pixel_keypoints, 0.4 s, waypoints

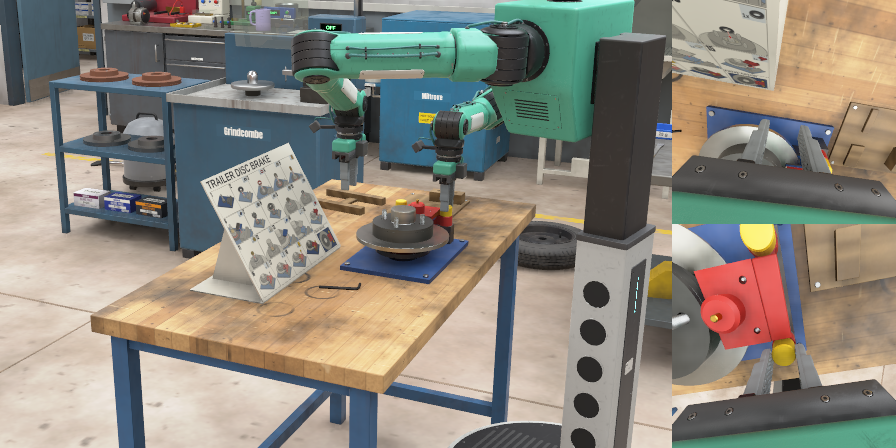R 286 -49 2448, -1 95 31, 41 -28 87, 28. L 33 -105 2433, 0 95 31, 41 -28 87, 37. Base. Camera 806, 0 -95 -30

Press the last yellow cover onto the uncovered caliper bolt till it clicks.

R611411502608480507610476497 L512369500516434500507442500 B500500500
